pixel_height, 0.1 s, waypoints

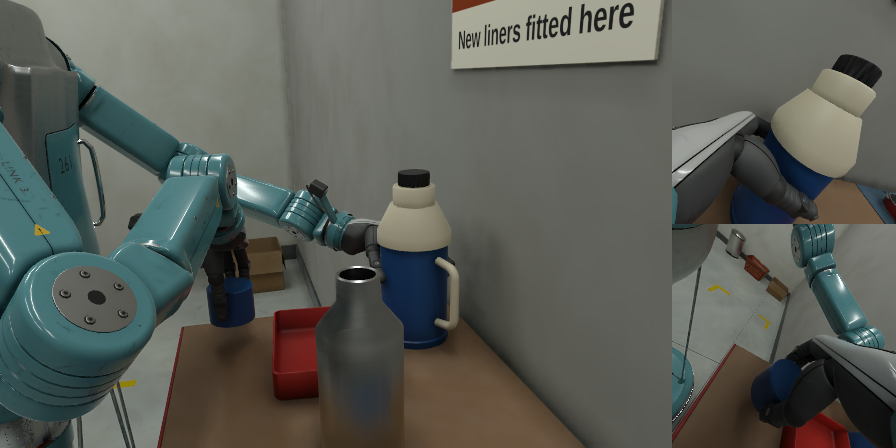R -168 311 725, 0 100 0, 7 0 100, 58, tips 16 10 124, 22 83 125, 4 83 125. L 104 280 737, 34 34 -88, -93 0 -36, 93, tips 16 10 123, 21 -100 126, 5 -96 126. Base. Camera 379, -1 27 96, 100 4 0

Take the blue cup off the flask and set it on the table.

R231326025500492500485t503541489i499472494m501483496 L414270098502500501484t500460502i499524503m500516499 B500500500
